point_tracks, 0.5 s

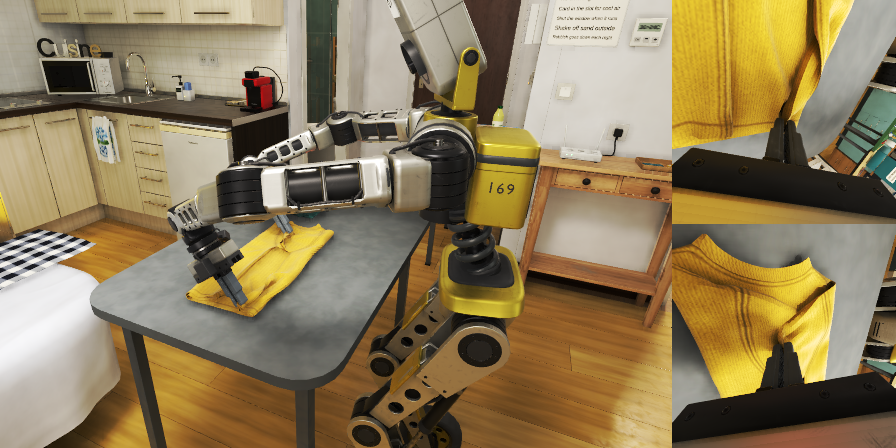R -143 17 1201, 48 87 13, 84 -41 -36, 3. L -209 163 888, 51 85 12, 78 -39 -49, 4. Base. Camera 545, 2 -91 -41
0: (265.5, 192.9, 1.185)
1: (283.1, 230.4, 1.206)
2: (289.4, 227.2, 1.197)
10: (208.3, 251.3, 0.873)
11: (242.1, 296.6, 0.882)
12: (234.7, 300.0, 0.893)
base: (0.000, 0.000, 0.000)

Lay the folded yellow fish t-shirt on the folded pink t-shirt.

0: (263.0, 192.3, 1.187)
1: (277.4, 231.4, 1.212)
2: (289.9, 225.0, 1.195)
10: (205.2, 250.2, 0.875)
11: (243.3, 293.5, 0.877)
12: (227.6, 300.7, 0.902)
